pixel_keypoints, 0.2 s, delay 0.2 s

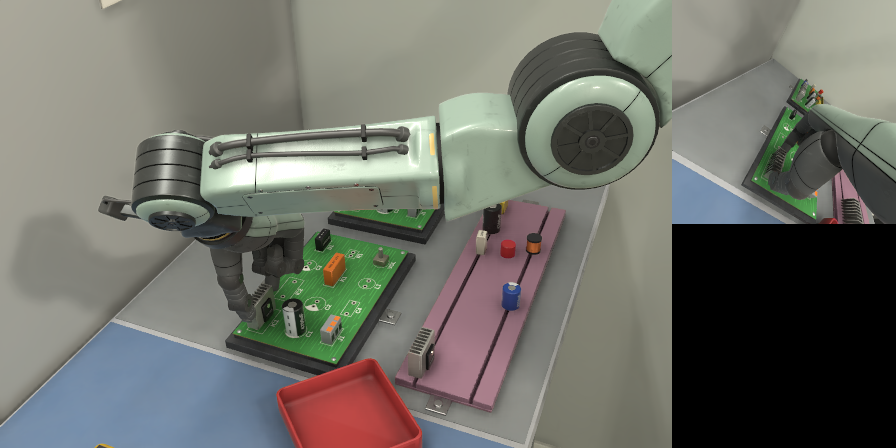R -90 82 857, 6 82 56, 44 -53 73, 23, tips 20 27 149, 20 83 150, 8 54 76, -14 52 68. Base. Camera 603, -7 -83 -56

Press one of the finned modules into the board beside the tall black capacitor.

R413489508421623513433602501t502526493i504473492m500500500r500500500 B500500500
